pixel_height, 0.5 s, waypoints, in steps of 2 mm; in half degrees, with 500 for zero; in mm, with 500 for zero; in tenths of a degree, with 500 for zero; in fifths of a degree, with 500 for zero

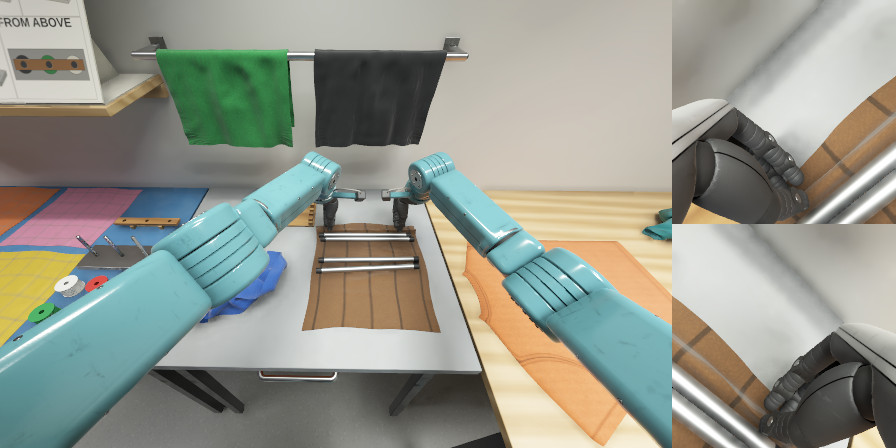R 173 504 501, -1 98 -20, 1 20 98, 3, tips 15 38 125, 21 55 126, 4 56 125. L -16 504 504, 0 98 -18, -1 -18 -98, 3, tips 15 -38 124, 21 -56 126, 4 -56 125. Base. Head 0 45. Camera 1289, 0 71 71, 100 0 0

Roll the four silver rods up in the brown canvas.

R398226388497500500499t500500500i500500500m500500500 L329225391500500500499i500500500m500500500 B500500500 E500500
